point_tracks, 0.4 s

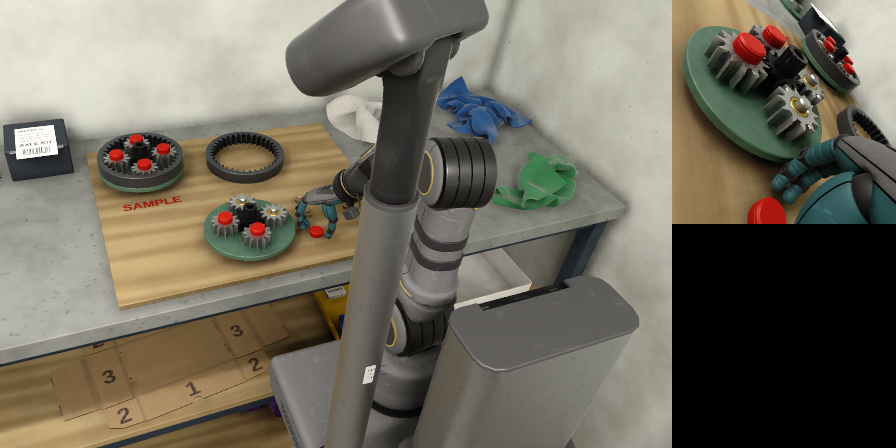R -39 9 1230, -10 77 63, -87 -37 32, 40, tips 13 13 105, 20 66 105, 5 65 105. Base. Camera 814, 10 -77 -63
0: (320.2, 177.8, 1.154)
1: (328.5, 233.1, 1.221)
2: (302.2, 221.7, 1.240)
3: (0.013, 0.013, 0.105)
4: (0.020, 0.066, 0.105)
5: (0.005, 0.065, 0.105)
base: (0.000, 0.000, 0.000)

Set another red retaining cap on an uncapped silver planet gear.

0: (320.2, 178.4, 1.156)
1: (326.2, 232.6, 1.223)
2: (304.6, 223.2, 1.239)
3: (0.013, 0.019, 0.105)
4: (0.020, 0.061, 0.105)
5: (0.005, 0.060, 0.105)
